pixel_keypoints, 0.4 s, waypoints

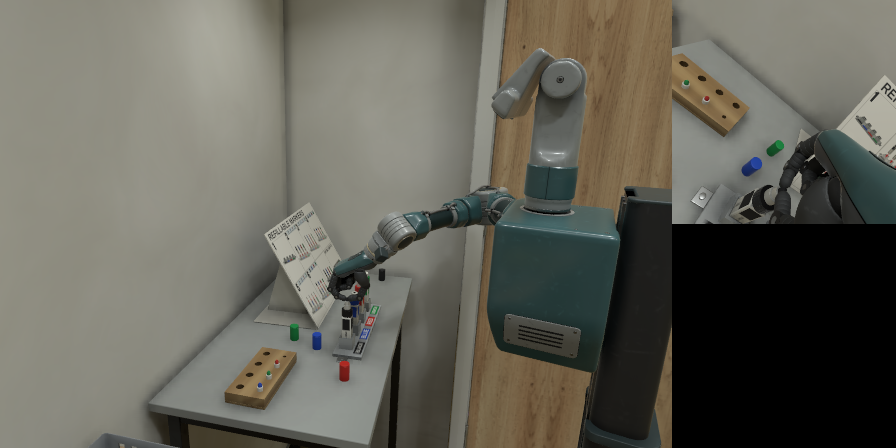R 25 193 1155, -7 95 29, -97 -13 21, 0, tips 18 35 106, 20 54 107, 6 45 62, -10 43 56, -22 42 51. Base. Camera 617, 1 -97 -26

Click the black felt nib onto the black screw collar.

R512544497514613497503610499t500492500i500508500m500500502r500500501l501500500 B500500500
